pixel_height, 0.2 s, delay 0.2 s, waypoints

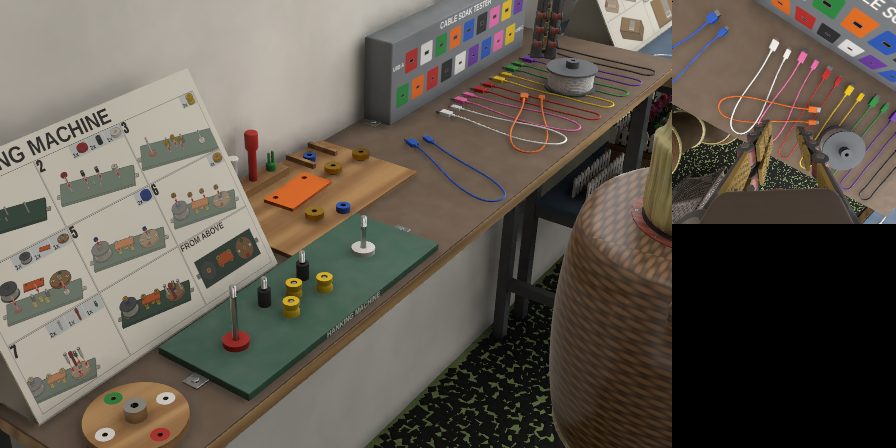R 375 620 1710, -3 100 -1, 8 2 100, 37. Base. Camera 761, 0 51 86, 100 0 0

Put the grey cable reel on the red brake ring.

R560027141501500505500 B500500500
